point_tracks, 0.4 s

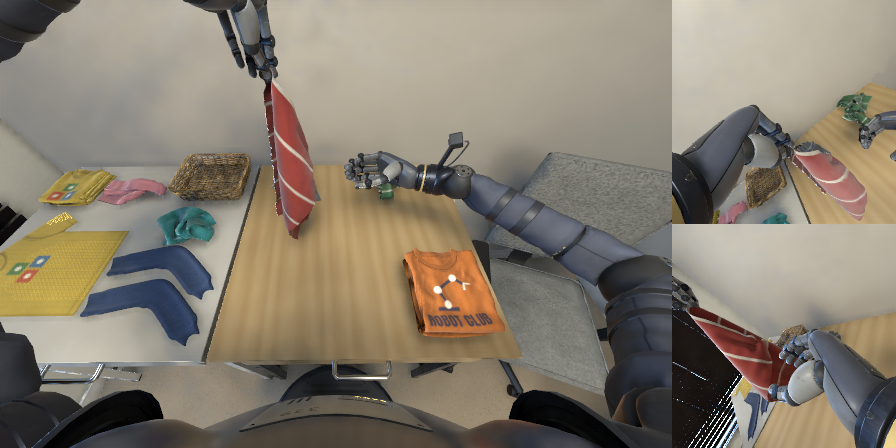R 44 -108 525, -93 35 -13, -35 -73 58, 44, tips 15 17 125, 21 77 125, 4 76 125, -13 77 122, -27 79 109. L -111 -250 378, 11 48 87, -16 87 -46, 0, tips 15 -41 125, 22 -50 126, 5 -46 125, -12 -47 122, -28 -49 109. Base. Head 0 52. Camera 1408, 0 -61 -79
0: (401.8, 158.6, 0.541)
1: (360.2, 184.1, 0.507)
2: (348.8, 166.7, 0.544)
3: (0.015, 0.017, 0.125)
4: (0.021, 0.077, 0.125)
5: (0.004, 0.076, 0.125)
6: (-0.013, 0.077, 0.122)
7: (-0.027, 0.079, 0.109)
10: (229.1, -38.3, 0.274)
11: (264.8, 72.8, 0.374)
12: (268.4, 65.8, 0.383)
13: (0.015, -0.041, 0.125)
14: (0.022, -0.050, 0.126)
15: (0.005, -0.046, 0.125)
16: (-0.012, -0.047, 0.122)
17: (-0.028, -0.049, 0.109)
base: (0.000, 0.000, 0.000)
head: (0.001, 0.909)

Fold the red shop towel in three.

0: (401.8, 158.5, 0.541)
1: (360.2, 184.1, 0.506)
2: (348.8, 166.6, 0.544)
3: (0.015, 0.017, 0.124)
4: (0.021, 0.077, 0.126)
7: (-0.027, 0.078, 0.109)
10: (229.1, -38.4, 0.274)
11: (264.8, 72.8, 0.374)
12: (268.4, 65.8, 0.383)
13: (0.020, -0.079, 0.103)
14: (0.019, -0.029, 0.115)
15: (0.005, -0.037, 0.119)
16: (-0.012, -0.048, 0.122)
head: (-0.001, 0.908)
